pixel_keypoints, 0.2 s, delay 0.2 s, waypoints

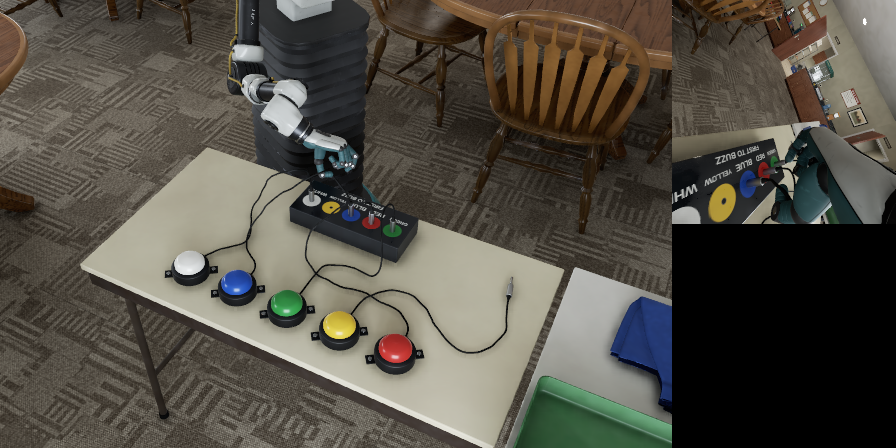R 10 -124 1820, 25 91 33, 97 -26 -3, 17, tips 13 24 108, 17 70 108, 7 43 74, -10 40 66, -21 39 60. Base. Camera 1315, 0 -73 -68

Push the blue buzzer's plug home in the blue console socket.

R488354493492422498508417497t503497497i500500500m500501499r500501500l500500500 B500500500
